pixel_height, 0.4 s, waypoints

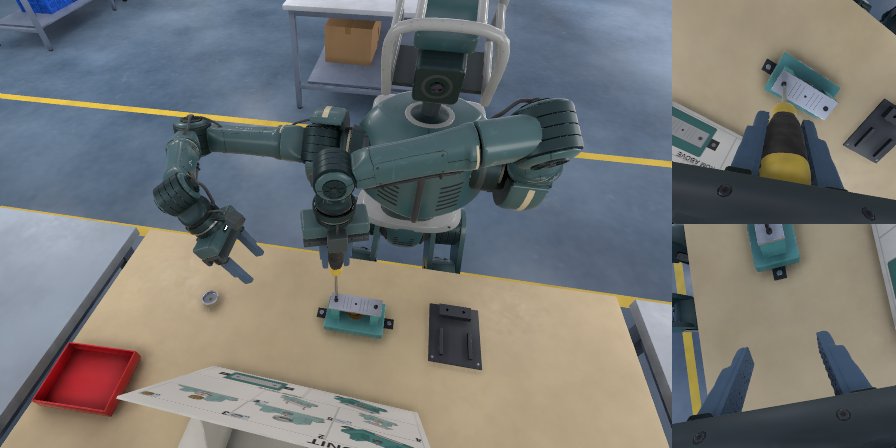R -178 641 474, 50 86 -9, -18 0 -98, 60. L -4 576 436, 1 100 1, 99 -1 13, 29. Base. Camera 790, 0 74 67, 100 1 0

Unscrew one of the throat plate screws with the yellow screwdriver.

R250263148 L333258215500606501471
